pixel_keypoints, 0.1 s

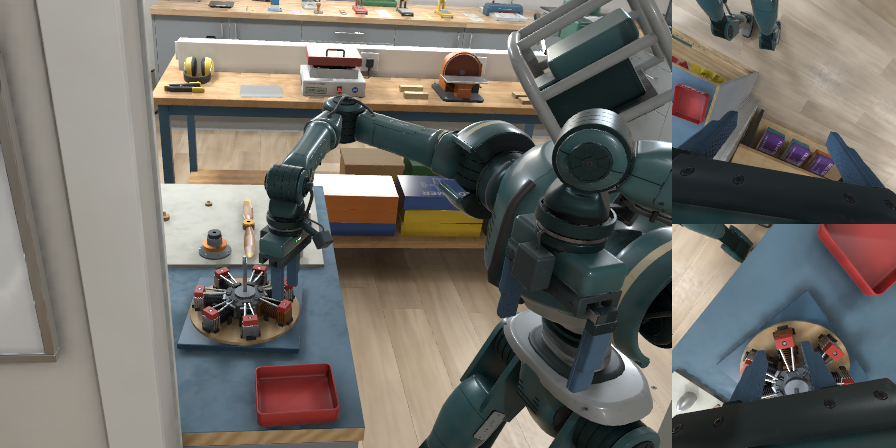R -94 115 1137, -5 88 47, -43 40 -81, 43. L 211 119 633, -6 88 47, 34 46 -82, 110. Base. Camera 743, 6 -88 -47

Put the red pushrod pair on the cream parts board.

R449523510456594509439619509 L730520500 B500500500
